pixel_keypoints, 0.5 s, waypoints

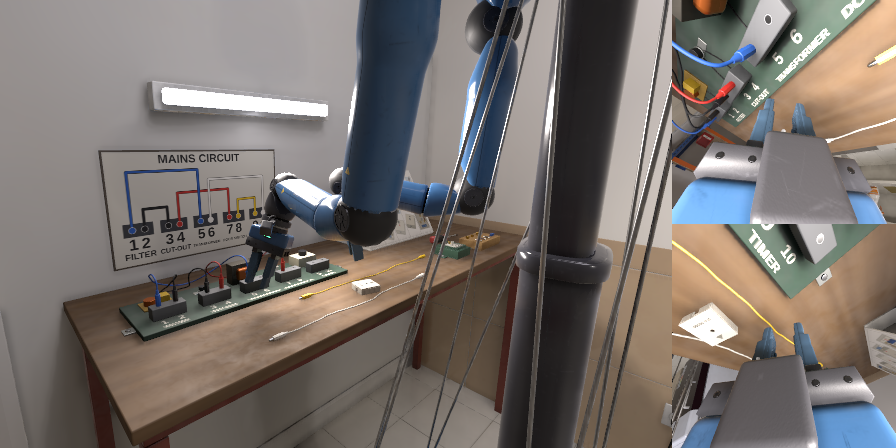R 58 84 1054, 18 87 47, -29 -41 87, 28. L -183 131 848, -31 95 3, 93 31 -21, 28. Base. Camera 384, 1 -98 -22

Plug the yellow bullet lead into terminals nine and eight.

R552494595572533608561527600 L479516590462583540448573559 B500500500
